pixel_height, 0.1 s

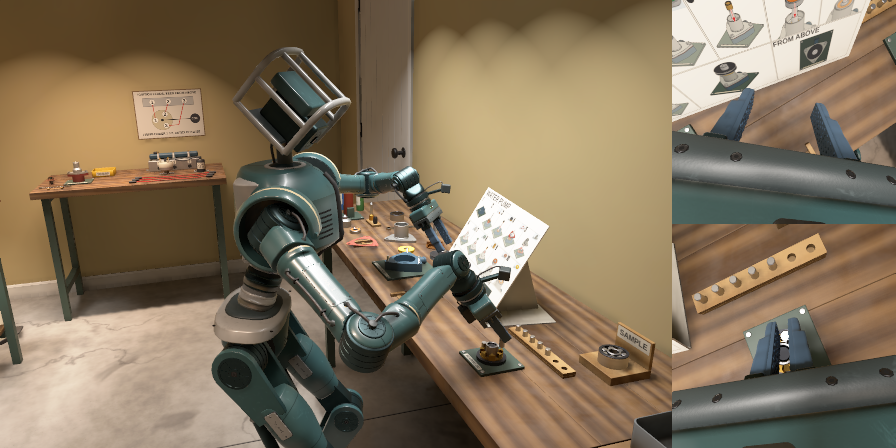R 355 601 1087, 59 80 4, 5 1 -100, 11. L 287 511 1447, 48 84 -25, -47 1 -88, 63. Base. Camera 676, -1 29 96, 100 3 0

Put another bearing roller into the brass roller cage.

R502336068500500500497 L443243164 B500500500
